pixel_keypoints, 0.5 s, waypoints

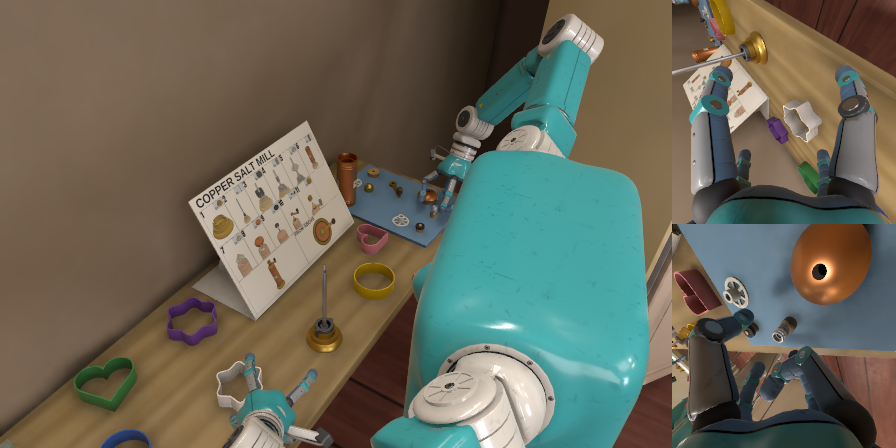R 260 -47 1412, -34 91 23, 93 36 -4, 53, tips 0 -50 123, -17 0 79, 0 17 123, -43 0 123. L -101 279 919, 0 -5 100, 51 86 4, 126, tips 0 73 123, 73 0 123, 0 -73 123, -73 0 123. Base. Camera 1697, 1 -79 -62

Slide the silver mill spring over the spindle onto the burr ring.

R621409505590469505615483505t500510500i500500500m500495499r499500500 L427800500460813499414699500 B500500500
